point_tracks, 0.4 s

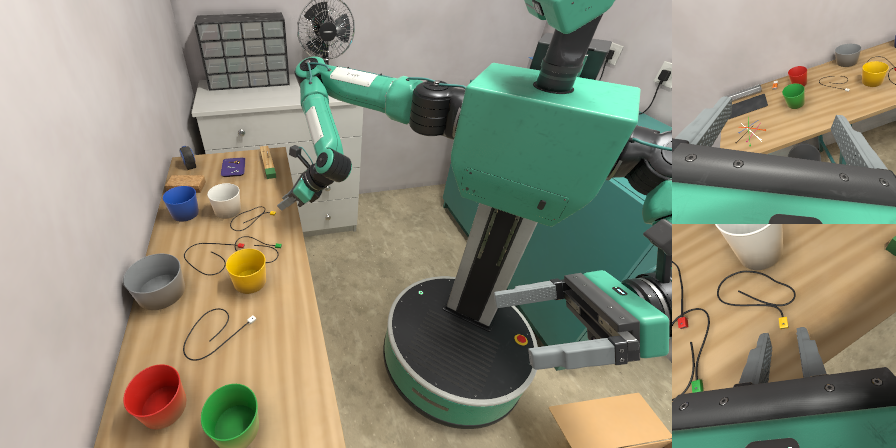R -148 -64 1061, -68 41 61, 27 -63 73, 28. L 218 118 433, -96 20 17, 11 -31 95, 110. Camera 693, 0 -76 -65
0: (310.5, 181.0, 0.988)
1: (280.7, 205.8, 1.043)
2: (286.9, 196.0, 1.078)
10: (632.6, 307.0, 0.412)
11: (502.3, 296.0, 0.494)
12: (544.1, 359.7, 0.371)

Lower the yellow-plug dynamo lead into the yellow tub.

0: (304.5, 184.4, 1.000)
1: (275.4, 208.7, 1.055)
2: (281.7, 198.9, 1.090)
10: (632.4, 307.3, 0.412)
11: (502.1, 296.2, 0.494)
12: (543.8, 360.0, 0.371)
